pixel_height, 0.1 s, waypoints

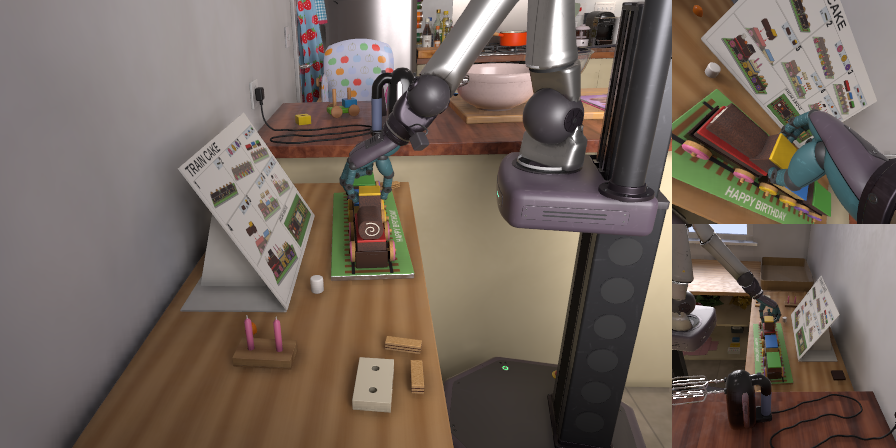R 51 371 989, 0 97 26, -100 0 1, 42, tips 15 15 124, 24 72 125, 7 71 125, -10 41 61, -21 40 55. Base. Camera 494, -2 40 92, 100 4 0

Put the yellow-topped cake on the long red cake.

R367193124500500500485t500503499i500499500m500500499r501499501l500500500 B500500500
